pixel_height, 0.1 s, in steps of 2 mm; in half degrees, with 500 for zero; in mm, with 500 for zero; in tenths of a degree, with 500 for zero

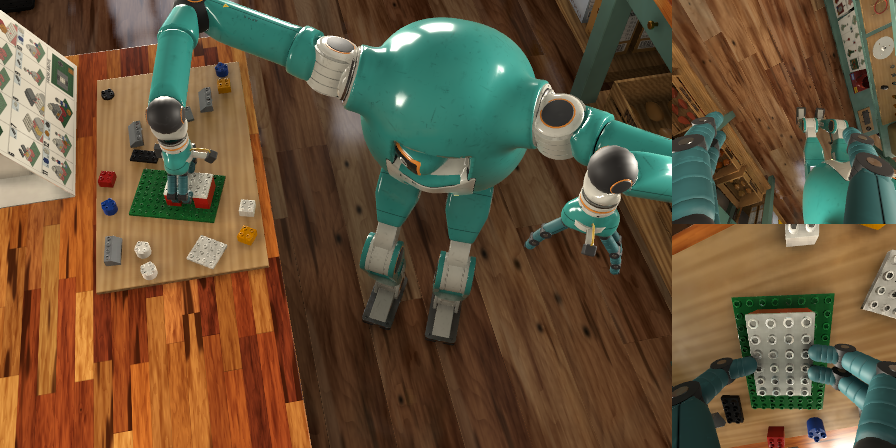R -342 1298 985, 0 100 4, -10 4 -99, 49, tips 0 -35 130, 12 31 129, -12 31 129. L 403 1125 696, 0 100 -1, -96 0 29, 126, tips 0 75 145, 12 -74 147, -12 -74 147. Base. Camera 2158, -1 83 56, 100 1 0

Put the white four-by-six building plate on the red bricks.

R188184427502500499485t500502500i500499501m500499501 L572252516500500500500 B500500500
